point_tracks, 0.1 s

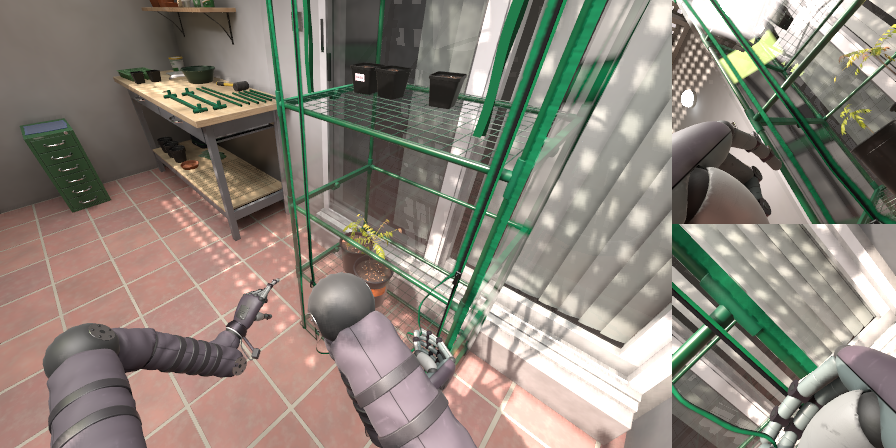R 225 294 764, -17 -45 88, 98 -10 14, 0, tips 18 32 141, 21 45 142, 4 40 139, -13 42 136, -27 45 121. L -219 260 1002, 37 -7 93, -22 96 16, 82, tips 15 25 137, 15 -109 140, 7 -35 79, -9 -33 70, -22 -32 63. Camera 1356, 0 -80 -60
0: (443.0, 375.7, 0.659)
1: (416.7, 334.9, 0.763)
2: (423.8, 333.7, 0.766)
3: (0.018, 0.032, 0.141)
4: (0.021, 0.045, 0.142)
5: (0.004, 0.040, 0.139)
6: (-0.013, 0.042, 0.136)
7: (-0.027, 0.045, 0.121)
10: (249.7, 310.0, 0.890)
11: (269.2, 311.5, 1.010)
12: (274.6, 284.2, 0.994)
13: (0.015, 0.025, 0.137)
14: (0.015, -0.109, 0.140)
15: (0.007, -0.035, 0.079)
16: (-0.009, -0.033, 0.070)
17: (-0.022, -0.032, 0.063)

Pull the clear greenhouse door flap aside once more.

0: (444.1, 377.0, 0.657)
1: (417.9, 335.9, 0.761)
2: (425.0, 334.8, 0.764)
3: (0.016, 0.047, 0.136)
4: (0.021, 0.038, 0.138)
5: (0.005, 0.040, 0.139)
6: (-0.013, 0.043, 0.136)
7: (-0.027, 0.046, 0.121)
10: (249.8, 310.0, 0.890)
11: (269.3, 311.4, 1.010)
12: (274.7, 284.3, 0.994)
15: (0.007, -0.035, 0.080)
